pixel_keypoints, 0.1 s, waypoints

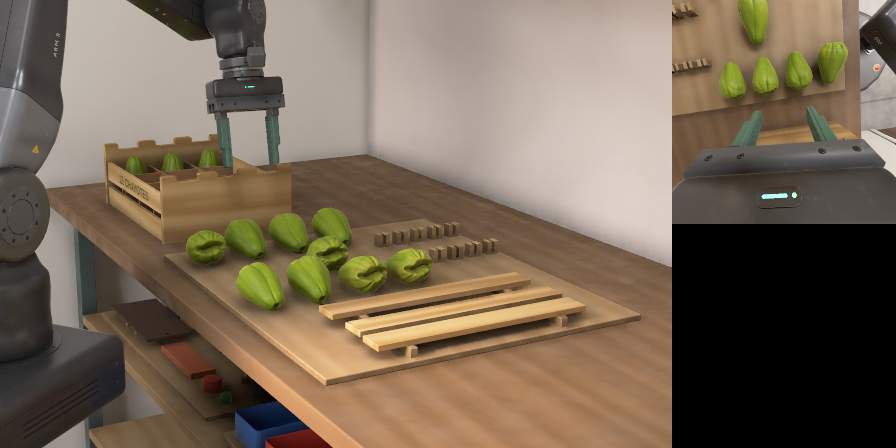R -130 -101 1717, 9 100 4, -91 10 -40, 64. Camera 505, 1 -96 -27

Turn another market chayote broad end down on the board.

R422291486456405484404413485
